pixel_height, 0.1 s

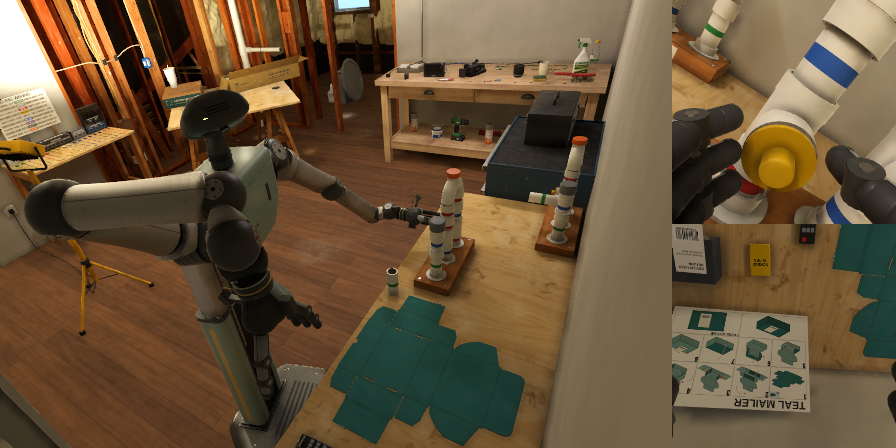R -155 558 454, 15 99 -5, 37 -1 93, 126, tips 0 -75 145, 23 74 147, 0 74 147, -23 74 147. L 320 969 1397, 86 0 -51, -45 -50 -74, 51, tips 0 35 145, 23 -33 146, 0 -33 147, -23 -33 146. Base. Camera 1102, -7 55 83, 99 13 0

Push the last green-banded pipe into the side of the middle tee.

R287351544m500500500r500500500 L434219139500499501505t500504500i500497500m500497500r500497500 B500500500
